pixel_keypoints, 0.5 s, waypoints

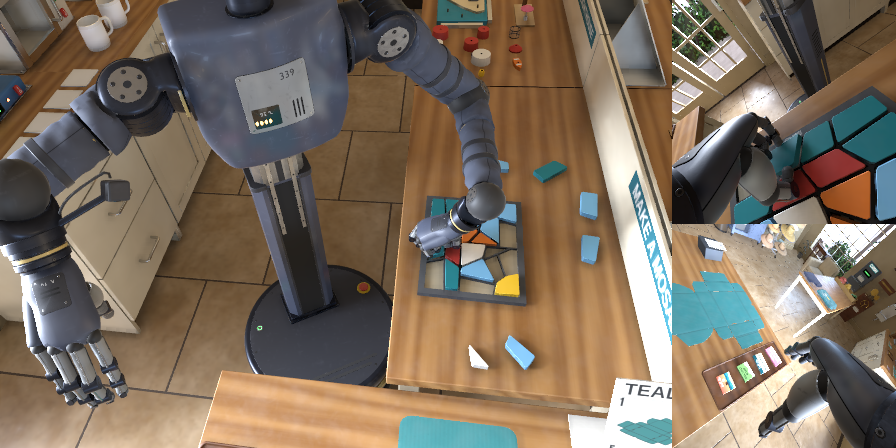R -282 157 653, 9 64 77, 36 69 -62, 96, tips 15 -12 123, 21 106 124, 4 106 125, -13 107 122, -28 104 102. L 227 54 1184, 21 57 80, 97 1 -26, 19, tips 17 -23 107, 17 -69 108, 6 -45 63, -10 -42 56, -22 -42 51. Base. Camera 978, -9 -64 -76

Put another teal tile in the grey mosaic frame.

R229609500 L594492503603537504592537501t500495498i501507497m500501500r500501501l500500500 B500500500
